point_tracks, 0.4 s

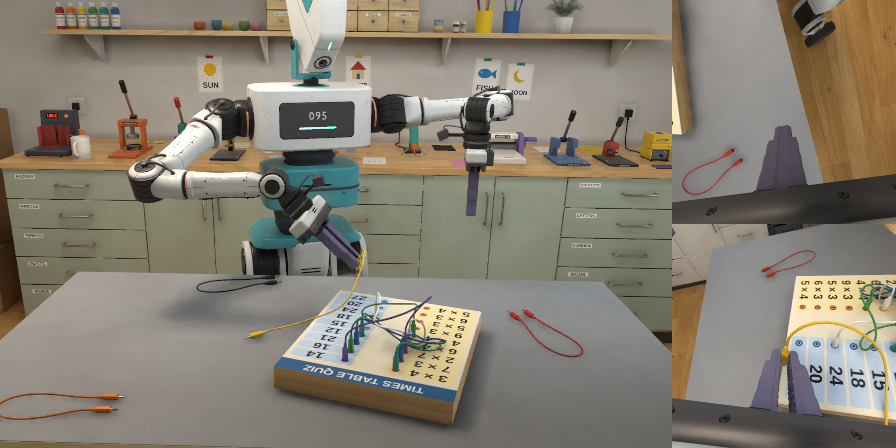R 43 85 1450, 71 69 15, -30 49 -82, 11. L 349 -34 1594, 0 95 30, 16 -30 94, 0. Base. Camera 660, 1 -95 -30
0: (316.8, 224.3, 1.431)
1: (355.1, 255.9, 1.462)
2: (351.6, 262.9, 1.437)
10: (473.5, 164.4, 1.558)
11: (469.9, 208.9, 1.604)
12: (470.3, 211.0, 1.585)
base: (0.000, 0.000, 0.000)

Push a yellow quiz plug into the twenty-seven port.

0: (334.8, 246.2, 1.427)
1: (378.2, 274.0, 1.437)
2: (376.9, 277.3, 1.418)
10: (473.5, 164.3, 1.558)
11: (469.9, 208.8, 1.604)
12: (470.3, 211.0, 1.585)
